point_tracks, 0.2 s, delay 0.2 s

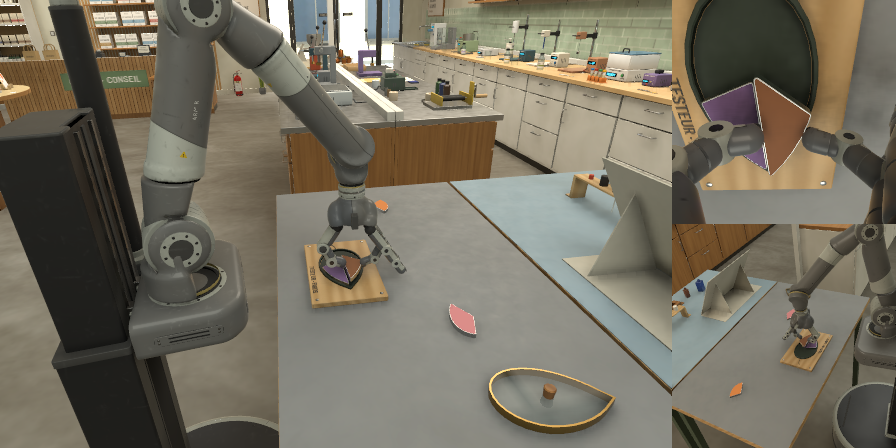R 42 97 1013, 4 92 39, 100 -6 4, 31, tips 0 -29 158, 30 105 172, 0 25 160, -30 109 170. Base. Camera 570, -3 -90 -44
0: (351.4, 217.3, 0.966)
1: (341.8, 264.5, 1.012)
2: (363.2, 263.2, 1.014)
3: (0.000, -0.029, 0.158)
4: (0.030, 0.105, 0.172)
5: (0.000, 0.025, 0.160)
6: (-0.030, 0.109, 0.170)
base: (0.000, 0.000, 0.000)

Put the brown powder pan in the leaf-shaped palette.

0: (350.7, 220.0, 0.969)
1: (344.2, 267.0, 1.014)
2: (359.5, 266.0, 1.016)
3: (0.000, -0.023, 0.156)
4: (0.030, 0.109, 0.170)
5: (0.000, 0.016, 0.156)
